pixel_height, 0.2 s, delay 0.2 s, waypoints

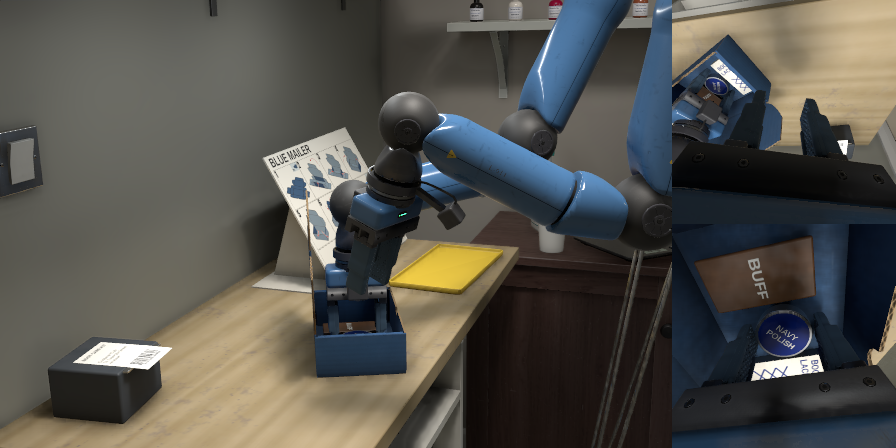R 18 525 1309, 0 100 -3, 100 0 5, 64. L 33 354 1099, -23 95 20, -65 0 -76, 40. Base. Camera 541, -1 25 97, 100 3 0

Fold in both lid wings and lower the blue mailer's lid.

R357310063499500500500 L367277187 B500500500
